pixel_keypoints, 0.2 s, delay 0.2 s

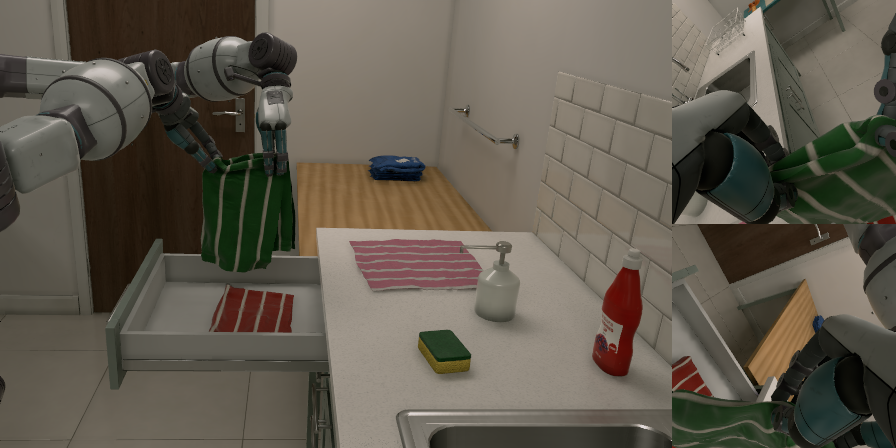R -268 -128 1343, 53 77 36, -14 -34 93, 0, tips 22 49 151, 29 69 154, 6 69 153. L -138 -125 1365, -1 94 34, -21 -33 92, 1, tips 22 -49 151, 30 -70 154, 6 -70 153. Base. Camera 1503, 5 -94 -33

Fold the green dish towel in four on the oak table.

R340340500374412498374407502t501506498i500494498m500499499 L434330500435412498436414502t500494498i500505498m500502499 B510536500
